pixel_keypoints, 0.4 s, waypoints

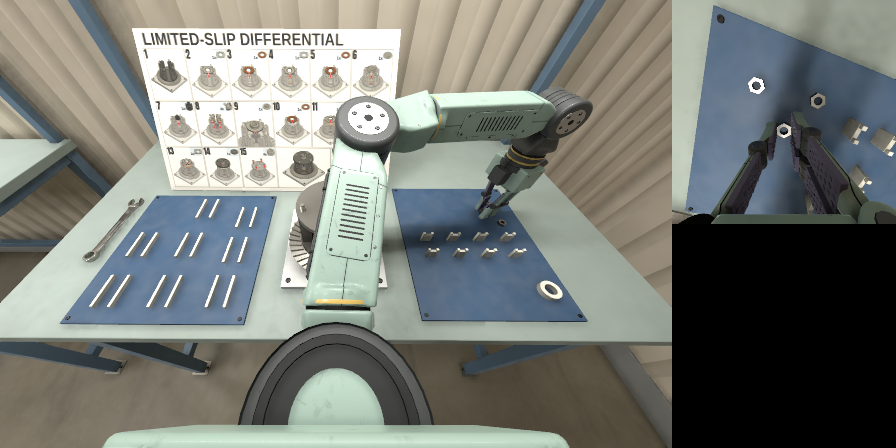R 396 -42 592, 0 64 77, 32 73 -61, 16. Base. Head 0 50. Camera 459, 0 -64 -77

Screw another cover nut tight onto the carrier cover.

R684401452649457456657468463
